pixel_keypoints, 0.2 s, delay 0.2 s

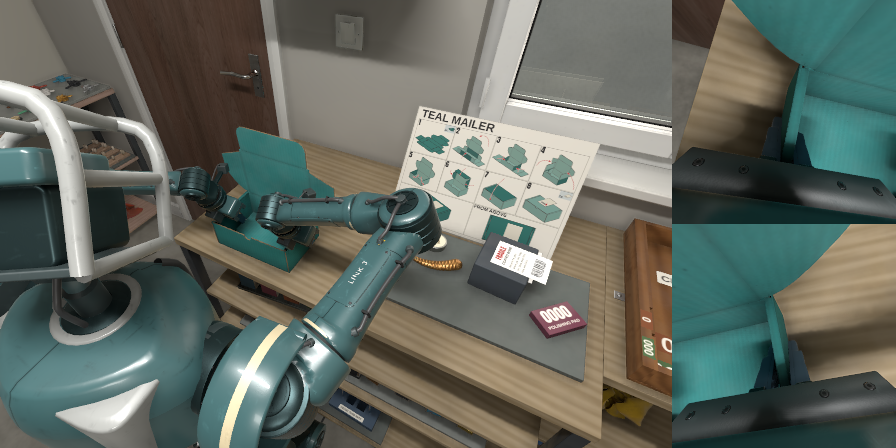R -78 43 933, 24 32 91, 88 32 -35, 14. L -272 -17 1015, 24 36 90, 88 31 -36, 9. Base. Camera 701, -2 -73 -69

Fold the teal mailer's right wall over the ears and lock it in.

R454505510466524507474530510 L380464503406492504400489501 B500500500
